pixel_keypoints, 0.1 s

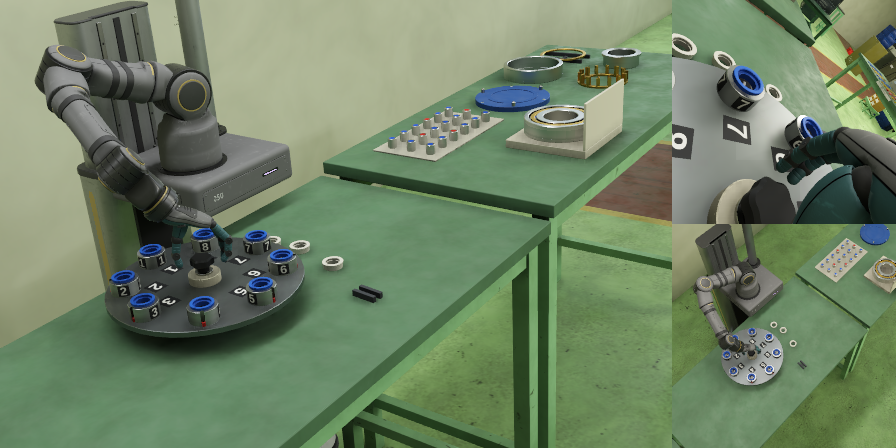R -236 60 1608, 9 91 41, 98 -16 14, 66, tips 9 -1 103, 20 78 106, 6 77 105. Base. Camera 783, -9 -91 -41

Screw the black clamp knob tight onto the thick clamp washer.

R356456500343555501388543500t504502501i500500500 B500500500
